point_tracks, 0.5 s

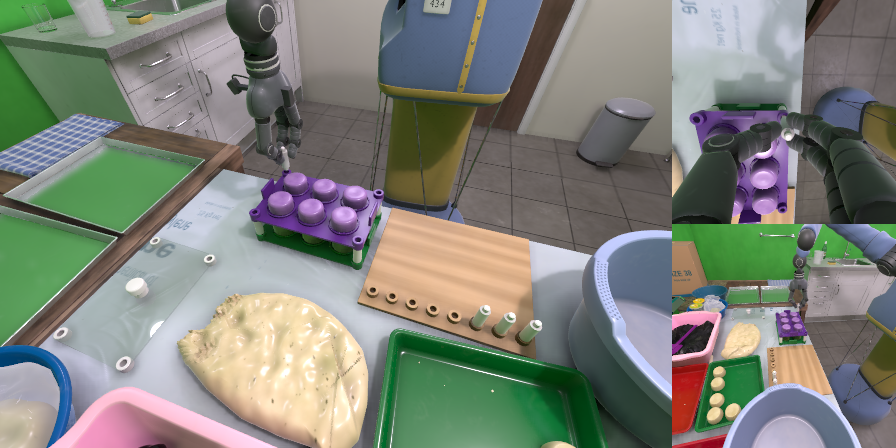R -120 -159 687, 5 64 76, 40 -71 58, 4, tips 0 -14 177, 15 12 178, -15 14 177. Camera 520, -2 -69 -72
0: (269.7, 100.2, 0.595)
1: (278.3, 154.6, 0.680)
2: (283.8, 148.2, 0.694)
3: (0.000, -0.014, 0.177)
4: (0.015, 0.012, 0.178)
5: (-0.015, 0.014, 0.177)

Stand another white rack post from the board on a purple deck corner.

0: (270.7, 106.3, 0.604)
1: (279.5, 158.7, 0.690)
2: (284.0, 153.5, 0.701)
3: (0.000, -0.010, 0.175)
4: (0.015, 0.009, 0.176)
5: (-0.015, 0.010, 0.176)
